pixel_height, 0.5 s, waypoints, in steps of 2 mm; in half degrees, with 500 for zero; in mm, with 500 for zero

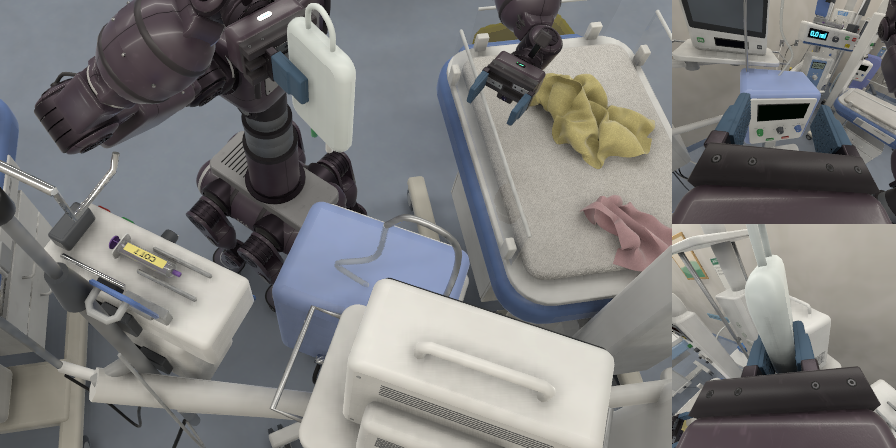R -22 535 477, 62 0 -78, -78 0 -62, 24. L 300 893 741, -60 0 -80, -80 0 60, 75. Camera 1507, 1 88 48, 100 -1 0

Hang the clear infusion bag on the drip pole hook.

R195121503500519499476 L493102307
